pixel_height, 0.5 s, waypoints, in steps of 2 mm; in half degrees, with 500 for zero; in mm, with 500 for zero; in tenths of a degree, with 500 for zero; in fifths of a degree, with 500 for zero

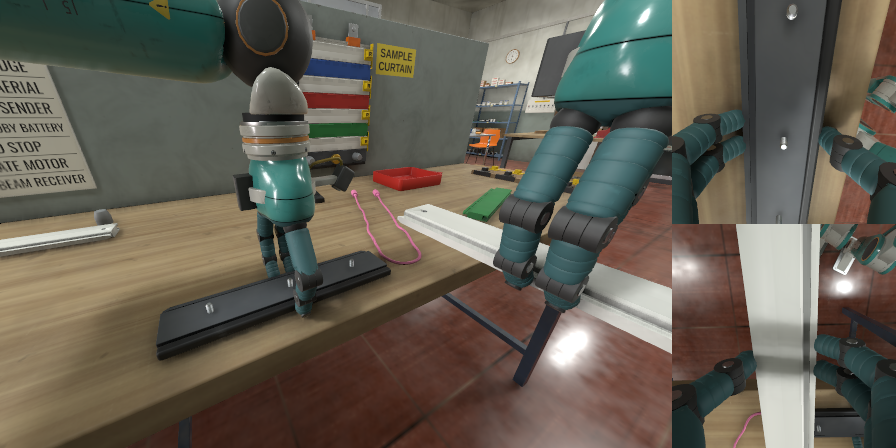R 154 89 138, 1 100 0, -86 1 -50, 42, tips 0 -29 145, 12 31 146, -12 31 146. L -52 179 230, 1 100 0, 49 0 -87, 56, tips 0 36 145, 12 -38 147, -12 -38 146. Base. Head 0 24. Camera 1055, 0 41 91, 100 0 0

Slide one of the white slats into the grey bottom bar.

R598265483500502500485t500526491i500478494m500477493 L290266449500498500485t500465487i500530492m500529493 B500500500 E499500
